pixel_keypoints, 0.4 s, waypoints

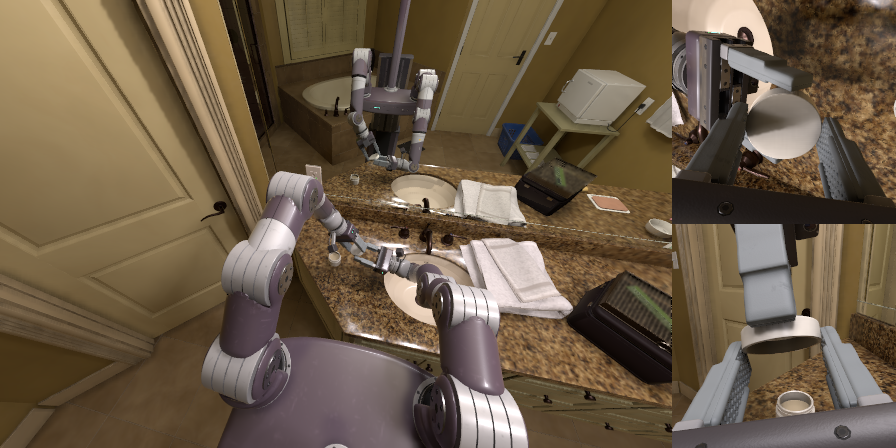R 92 107 877, -93 -36 9, 36 -81 47, 57. L 77 90 859, 52 60 61, -77 2 64, 57. Camera 1762, 0 -65 -76

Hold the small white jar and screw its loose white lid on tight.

R551556500517558490526521510 L503506499512533495526534504
